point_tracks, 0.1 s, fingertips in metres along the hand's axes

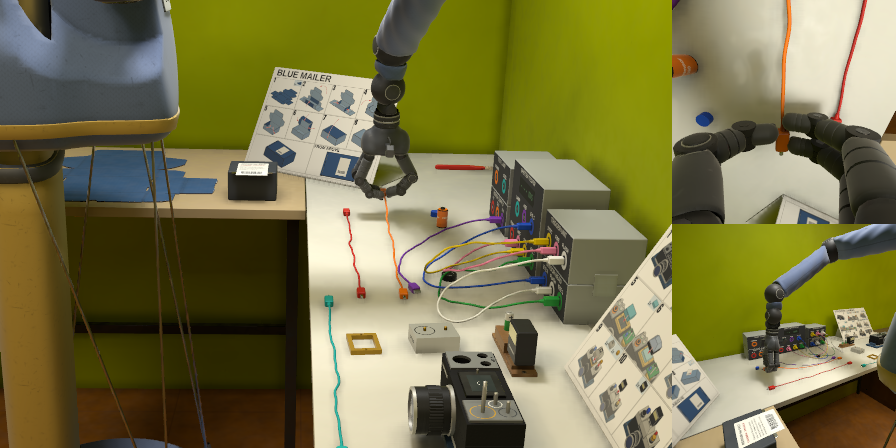R 110 -66 2109, -2 90 44, -100 -1 -3, 7, tips 0 -18 158, 15 7 160, -15 15 160. Base. Camera 640, 3 -95 -31
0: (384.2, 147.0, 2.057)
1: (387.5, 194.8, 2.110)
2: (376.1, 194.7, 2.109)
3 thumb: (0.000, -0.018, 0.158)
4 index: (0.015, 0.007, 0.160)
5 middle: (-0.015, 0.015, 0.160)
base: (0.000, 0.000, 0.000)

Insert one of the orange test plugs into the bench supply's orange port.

0: (384.6, 127.0, 2.074)
1: (388.4, 174.1, 2.130)
2: (380.0, 173.9, 2.132)
3 thumb: (0.000, -0.007, 0.153)
4 index: (0.015, -0.002, 0.155)
5 middle: (-0.015, 0.005, 0.155)
